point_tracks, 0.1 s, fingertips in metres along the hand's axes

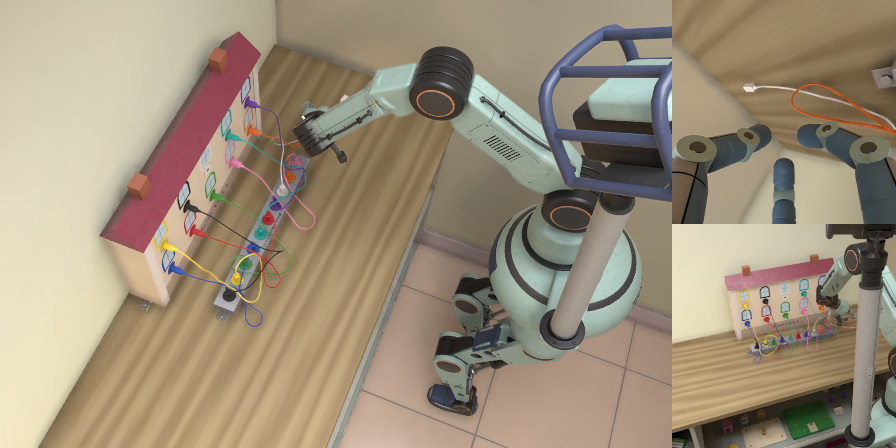R -36 -251 1877, 4 -25 97, -99 12 7, 25, tips 0 -20 147, 18 11 146, -18 10 146. Base. Camera 2420, 4 -49 -87
0: (317.1, 126.0, 1.761)
1: (329.3, 118.6, 1.876)
2: (310.9, 121.0, 1.879)
3 thumb: (0.000, -0.020, 0.147)
4 index: (0.018, 0.011, 0.146)
5 middle: (-0.018, 0.010, 0.146)
base: (0.000, 0.000, 0.000)

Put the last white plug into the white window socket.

0: (317.4, 116.1, 1.786)
1: (333.4, 107.3, 1.896)
2: (316.6, 114.5, 1.906)
3 thumb: (0.000, -0.021, 0.146)
5 middle: (-0.018, 0.011, 0.146)
